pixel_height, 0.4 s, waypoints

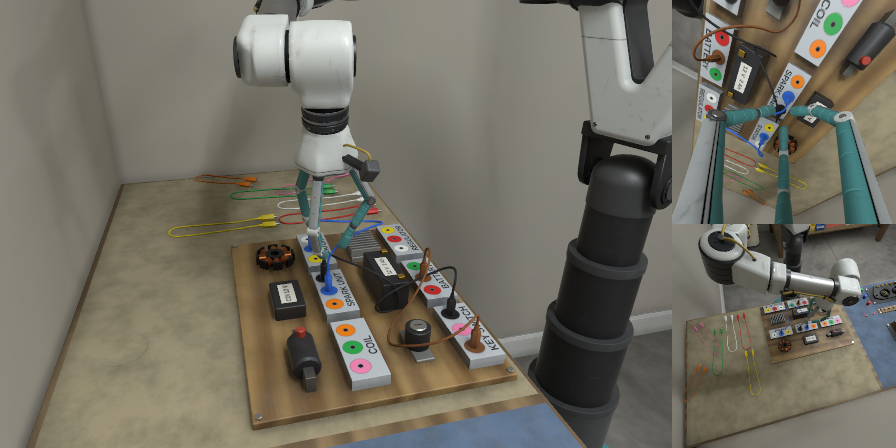R -12 370 678, 1 98 21, -98 5 -21, 28, tips 0 -22 199, 15 9 199, -20 11 200. Base. Camera 474, 0 44 90, 100 0 0

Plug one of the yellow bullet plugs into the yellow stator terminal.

R321177206480551508500t500500500i500500500m500500500 B500500500
